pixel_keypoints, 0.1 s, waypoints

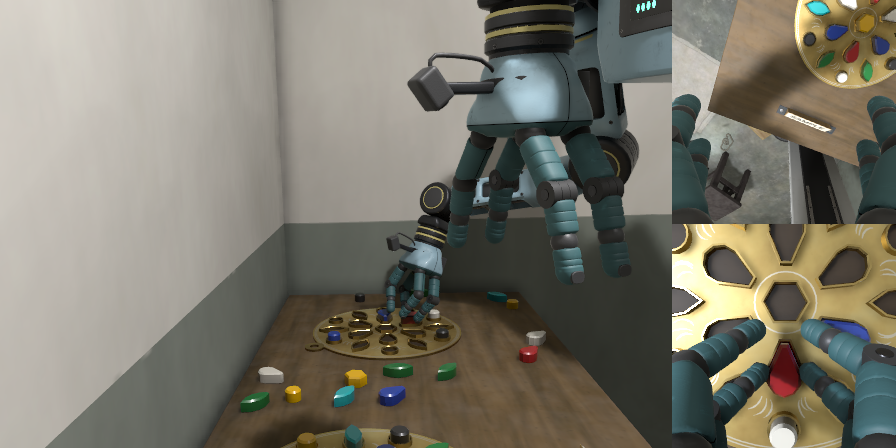R 132 166 1112, -34 94 -7, -49 -11 86, 23, tips 19 -20 131, 19 20 131, -19 19 131, -19 -19 131. L 140 14 429, 4 99 16, -33 -13 93, 112, tips 19 66 131, 19 -66 131, -19 -66 131, -19 66 131. Base. Camera 374, -4 -99 -15

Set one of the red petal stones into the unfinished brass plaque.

R588542500576635495559624505t500494500i500507500m500500498r500499498 L691278499639508499755552499 B500500500
